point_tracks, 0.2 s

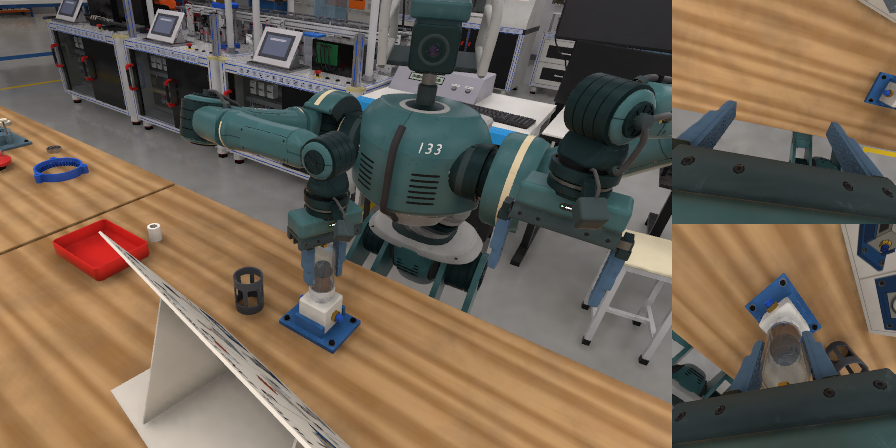R -22 81 718, -5 86 51, -85 23 -47, 44. L 259 64 534, -6 85 52, -83 -33 46, 110. Base. Camera 560, 6 -85 -52
0: (325.1, 208.7, 0.657)
1: (338.2, 265.9, 0.733)
2: (305.2, 276.5, 0.703)
10: (575.8, 188.1, 0.471)
11: (490.6, 255.0, 0.563)
12: (599.8, 295.5, 0.504)
base: (0.000, 0.000, 0.000)

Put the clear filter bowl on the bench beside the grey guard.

0: (325.7, 199.0, 0.648)
1: (336.9, 259.1, 0.721)
2: (307.6, 266.9, 0.698)
10: (575.8, 188.1, 0.471)
11: (490.6, 254.9, 0.563)
12: (599.8, 295.4, 0.504)
